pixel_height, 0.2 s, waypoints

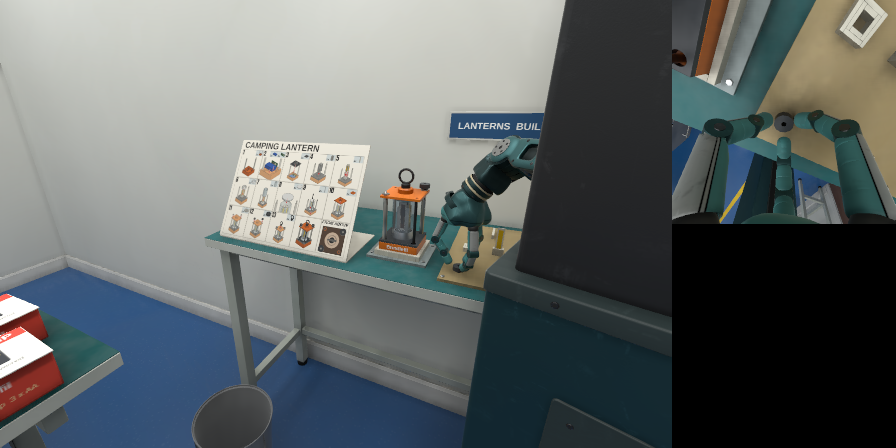R 267 341 660, 0 100 0, 89 0 -46, 29, tips 0 -24 152, 20 11 152, -19 11 152. Base. Camera 370, -1 35 94, 100 2 0

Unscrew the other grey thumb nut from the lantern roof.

R460254041500500500504t500499501i501501500m498501501 B500500500
